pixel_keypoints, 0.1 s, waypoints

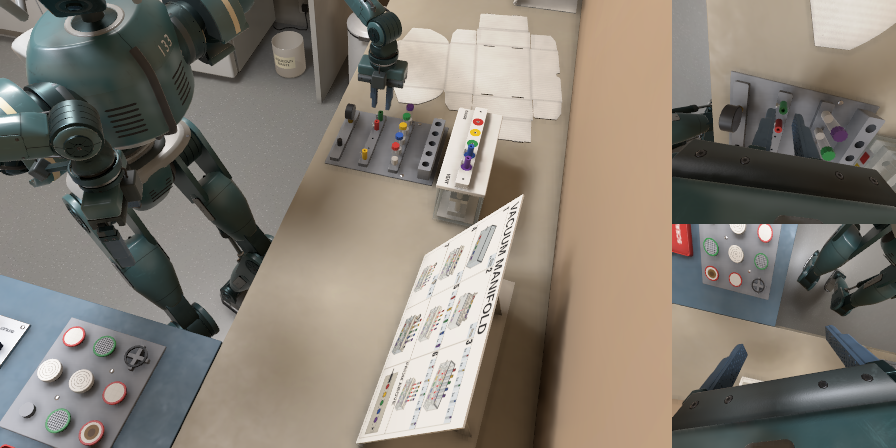R -328 8 876, 3 62 79, -15 -78 61, 110. L 115 -305 1392, 3 62 79, 95 23 -21, 25. Base. Camera 992, -4 -61 -79

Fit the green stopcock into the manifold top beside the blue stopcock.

R266429500290556500298460500 L545272515552333514535327515 B500500500
